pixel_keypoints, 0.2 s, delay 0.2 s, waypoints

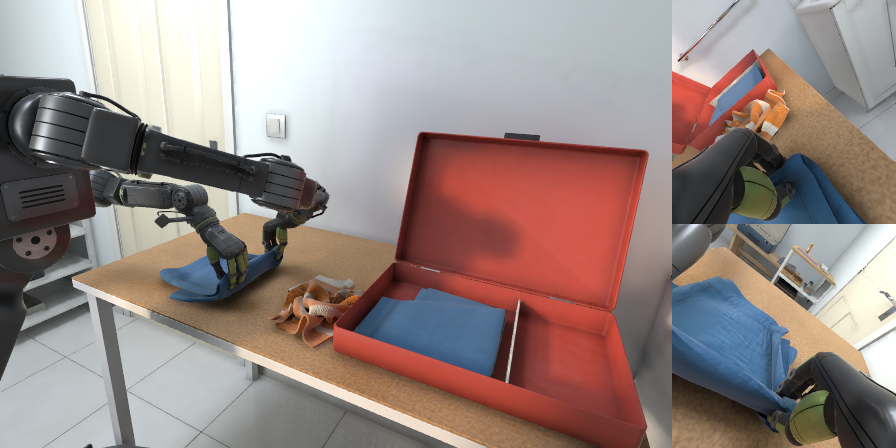R -174 86 1113, -11 93 35, -84 -27 47, 8, tips 19 36 124, 22 58 125, 4 61 125, -13 59 121, -27 55 110. L -262 141 943, 3 95 30, -88 -12 46, 2, tips 15 -42 122, 21 -60 126, 4 -59 126, -13 -56 123, -28 -56 110. Base. Camera 501, 4 -94 -33

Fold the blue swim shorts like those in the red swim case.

R445481515445542517441538513t497506499i499496499m500498500r500500500l500500500 L385515497389585496393587499t503478489i499518493m500508496r501503499l501501500 B500500500
